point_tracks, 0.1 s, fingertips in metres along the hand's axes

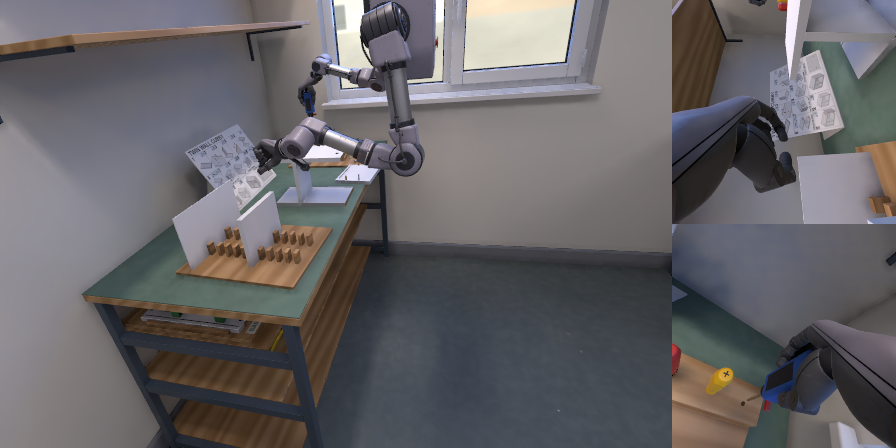R -149 -634 1938, 8 84 53, -92 -14 36, 33, tips 1 20 122, 22 65 125, 5 71 126, -13 75 122, -31 63 109. L -264 -184 1241, -75 58 31, 17 63 -76, 6, tips 16 -31 108, 22 -62 110, 5 -43 74, -11 -40 66, -27 -38 59. Base. Camera 1417, -11 -88 -47
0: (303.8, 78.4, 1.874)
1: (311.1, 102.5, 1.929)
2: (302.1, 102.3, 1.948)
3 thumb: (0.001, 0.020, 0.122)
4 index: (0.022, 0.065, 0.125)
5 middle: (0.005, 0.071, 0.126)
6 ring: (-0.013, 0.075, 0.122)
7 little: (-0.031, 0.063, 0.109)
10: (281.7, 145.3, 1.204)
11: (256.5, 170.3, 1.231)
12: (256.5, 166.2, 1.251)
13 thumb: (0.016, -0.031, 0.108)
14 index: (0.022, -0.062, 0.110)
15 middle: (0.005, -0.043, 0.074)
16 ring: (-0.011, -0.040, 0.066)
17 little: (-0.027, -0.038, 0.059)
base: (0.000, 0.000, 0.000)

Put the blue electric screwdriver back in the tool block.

0: (304.1, 79.6, 1.877)
1: (310.2, 103.7, 1.934)
2: (303.8, 103.5, 1.948)
3 thumb: (0.012, 0.060, 0.109)
4 index: (0.020, 0.046, 0.117)
5 middle: (0.005, 0.056, 0.120)
6 ring: (-0.012, 0.069, 0.121)
7 little: (-0.032, 0.063, 0.109)
10: (281.7, 145.2, 1.204)
11: (256.5, 170.3, 1.231)
12: (256.4, 166.2, 1.252)
